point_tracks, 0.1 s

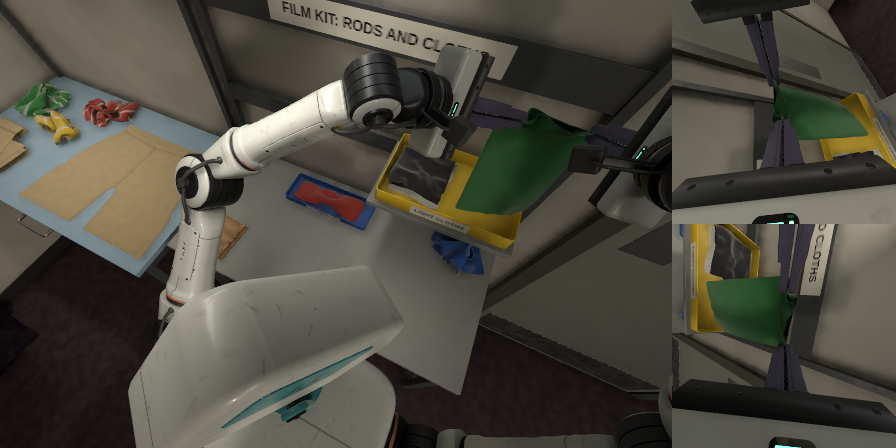R 374 -124 429, 32 -42 85, 22 -84 -50, 2. L 271 -161 464, 89 -4 46, -22 83 50, 3. Base. Camera 973, -1 -49 -87
0: (647.6, 154.6, 0.327)
1: (594.9, 142.7, 0.434)
2: (605.4, 127.0, 0.423)
10: (457.3, 107.0, 0.408)
11: (508.5, 124.9, 0.470)
12: (516.1, 110.0, 0.458)
base: (0.000, 0.000, 0.000)

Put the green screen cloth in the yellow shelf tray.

0: (639.9, 156.9, 0.329)
1: (592.4, 144.1, 0.436)
2: (601.7, 130.4, 0.425)
10: (454.4, 107.8, 0.414)
11: (506.8, 125.5, 0.473)
12: (513.5, 112.4, 0.463)
